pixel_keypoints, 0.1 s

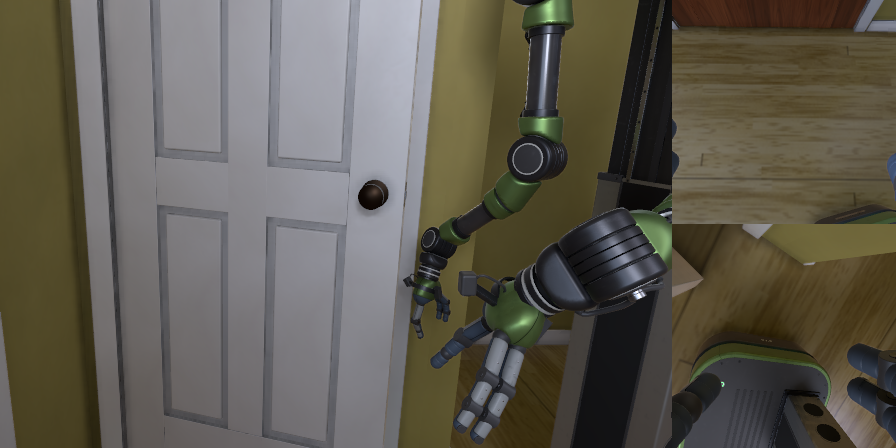R 267 281 1335, 18 91 38, 74 -38 56, 79, tips 0 -49 146, 12 47 147, -12 47 147. L 144 198 577, -58 80 14, -3 -19 98, 126, tips 0 75 145, 12 -74 147, -12 -74 147. Camera 1262, 5 -97 -23

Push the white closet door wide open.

R577571543562636534587620538t500499500i500500500m500500500 L679626502602699501635794501
